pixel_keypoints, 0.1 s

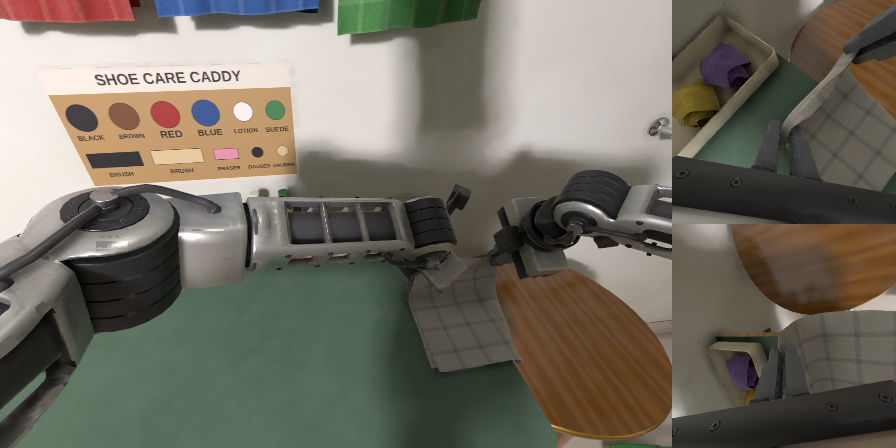R 282 58 568, -6 39 92, 11 92 -39, 6. L 154 69 555, 27 30 91, 60 69 -41, 12. Base. Head -10 37. Camera 1265, 0 -80 -60

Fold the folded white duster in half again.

R711527467662548477667573473 L593553467598582478587563473 B500500500
